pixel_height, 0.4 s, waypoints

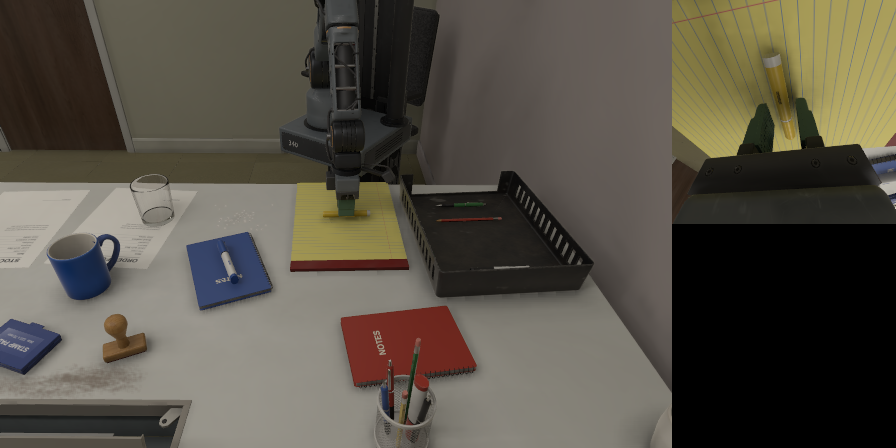R 26 592 924, 0 100 0, 6 0 -100, 30. Camera 629, 0 57 82, 100 0 0

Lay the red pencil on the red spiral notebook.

R358181107500500500500
